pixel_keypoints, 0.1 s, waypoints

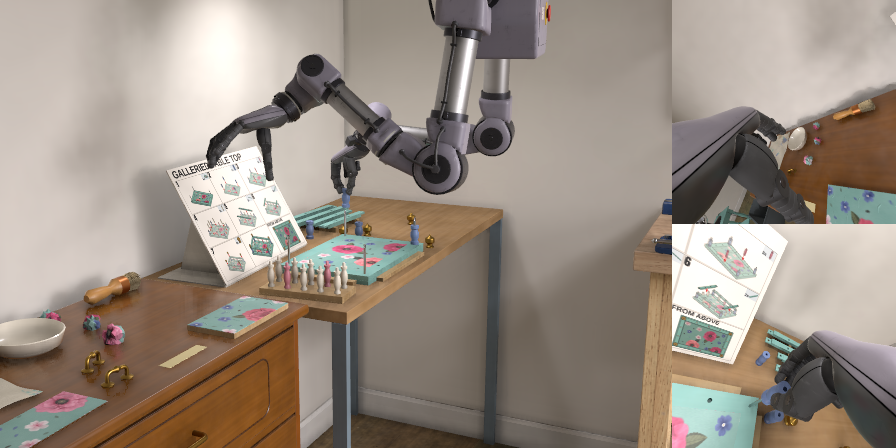R 23 -94 2365, 2 97 23, -68 -16 72, 13, tips 15 31 124, 21 58 125, 5 60 125, -12 43 56, -28 40 51. L -188 -109 1732, -20 98 -6, 96 21 18, 96, tips 15 12 123, 26 -105 124, 5 -106 125, -16 -106 122, -40 -102 103. Base. Camera 604, -1 -97 -23

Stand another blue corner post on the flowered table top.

R506385500510451502504450498t501510497i500497499m500494498r500500500l500500500 L417329500 B500500500
